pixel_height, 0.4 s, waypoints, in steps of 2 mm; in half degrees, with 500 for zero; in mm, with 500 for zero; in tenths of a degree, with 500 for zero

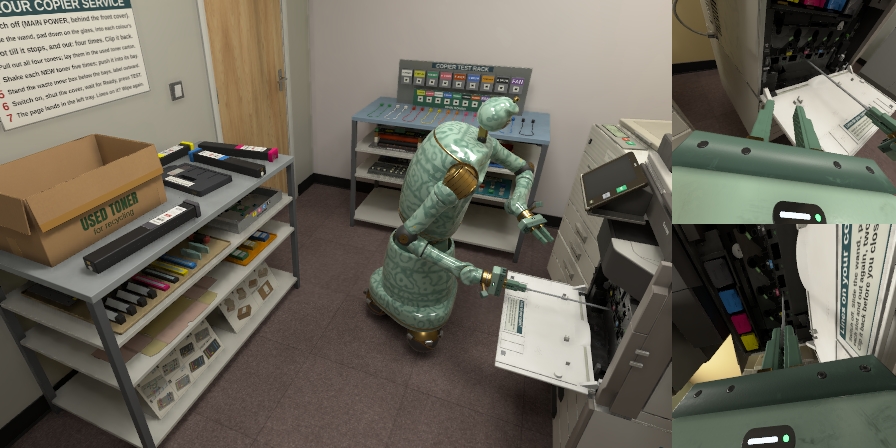R 723 1029 1269, 91 2 -40, -2 100 1, 4. L 897 954 1494, 42 35 -84, -89 0 -45, 28. Base. Camera 1629, 0 50 86, 100 0 0

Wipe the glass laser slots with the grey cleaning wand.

R533290299501500503496 L546239337 B500500500
